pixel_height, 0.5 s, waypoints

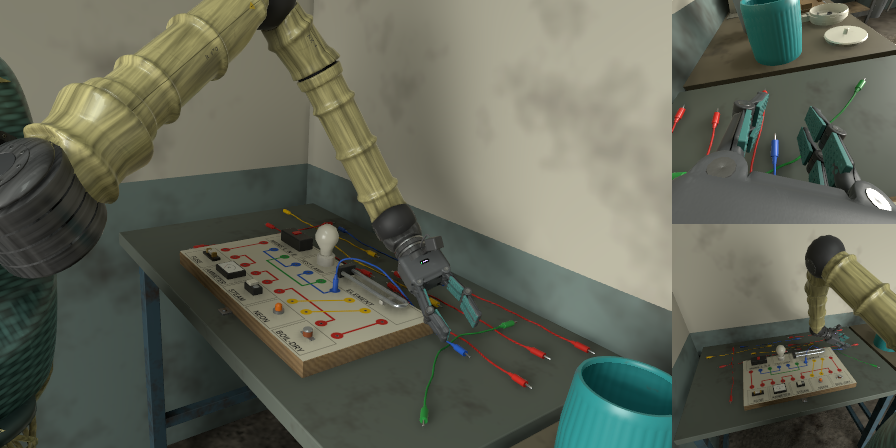R 240 492 931, 47 53 -71, -88 36 -31, 51. Base. Camera 566, 2 33 95, 100 -5 0

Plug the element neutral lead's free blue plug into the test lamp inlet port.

R460336032501475547468
